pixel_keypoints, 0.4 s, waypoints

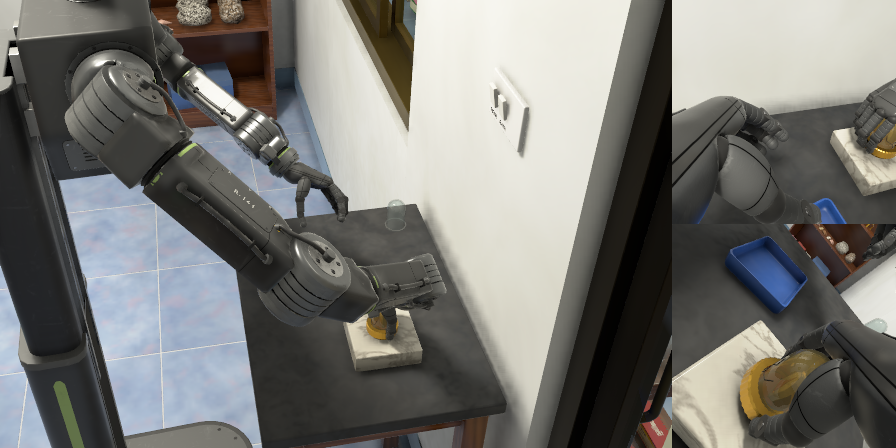R 85 177 1448, 1 79 61, -38 -56 74, 49, tips 15 9 105, 17 71 105, 3 70 105, -10 62 102, -23 65 92. L -26 -10 1533, 16 98 -7, -97 15 -19, 62, tips 13 -2 105, 18 -76 105, 3 -77 105, -10 -77 102, -24 -79 90. Base. Camera 1088, 0 -79 -62

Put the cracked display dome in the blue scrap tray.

R548568499558653509532636490t501534491i500479497m501488498r500498500l500500500 L475398500464495500508486500t500500500i500500500m500500500r500500500 B500499500
